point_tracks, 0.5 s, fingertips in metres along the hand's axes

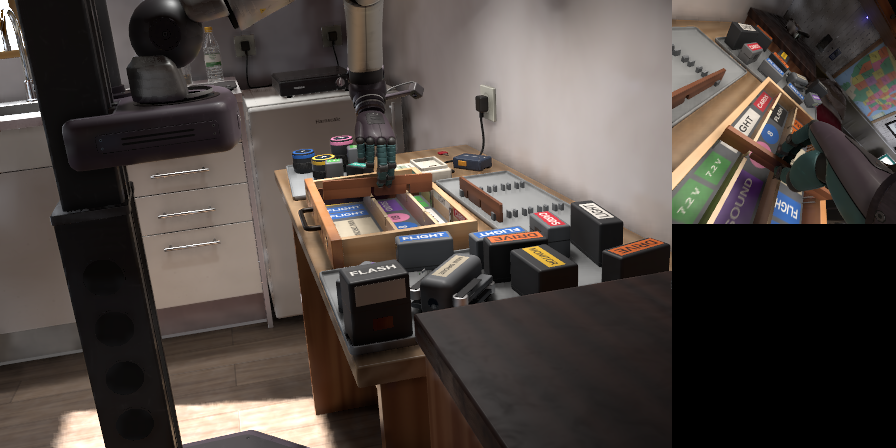R 94 -88 1378, 2 98 21, 12 21 -97, 2, tips 14 38 124, 24 55 125, 7 56 125, -10 41 59, -22 40 54. Base. Camera 1195, -10 -95 -31
0: (382.1, 117.3, 1.352)
1: (381.4, 177.6, 1.388)
2: (383.5, 179.3, 1.367)
3 thumb: (0.014, 0.038, 0.124)
4 index: (0.024, 0.055, 0.125)
5 middle: (0.007, 0.056, 0.125)
6 ring: (-0.010, 0.041, 0.059)
7 little: (-0.022, 0.040, 0.054)
base: (0.000, 0.000, 0.000)

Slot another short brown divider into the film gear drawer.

0: (376.4, 121.3, 1.352)
1: (380.9, 181.2, 1.389)
2: (382.7, 182.8, 1.370)
3 thumb: (0.017, 0.045, 0.122)
4 index: (0.023, 0.052, 0.124)
5 middle: (0.006, 0.052, 0.123)
7 little: (-0.022, 0.040, 0.053)
